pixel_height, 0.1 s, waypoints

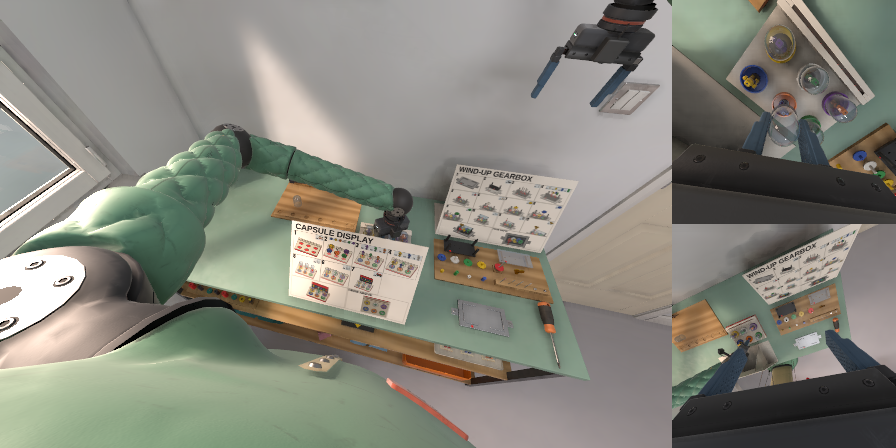R 528 243 557, 0 100 0, 93 0 -38, 110. L 187 729 483, 0 100 0, 95 0 30, 38. Base. Head 22 52. Camera 837, 0 79 61, 100 1 0

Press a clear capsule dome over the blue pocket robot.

R565095594500500500500 L385240101500499499498 B500500500 E500499
